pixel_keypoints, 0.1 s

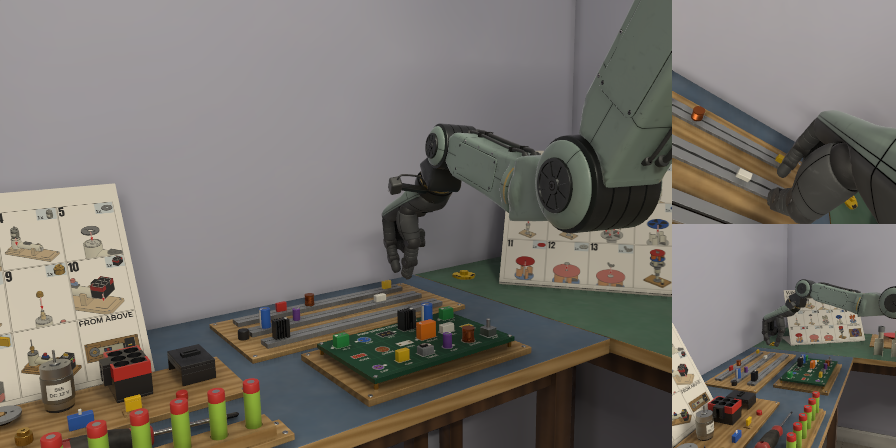R 121 78 1105, 0 97 23, -38 -21 90, 7, tips 20 37 149, 21 75 150, 8 52 89, -13 48 80. Base. Camera 1104, -4 -98 -18

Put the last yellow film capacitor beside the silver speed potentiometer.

R559469529560563533555558528t500500500i500500500m500500499r500500500 B500500500
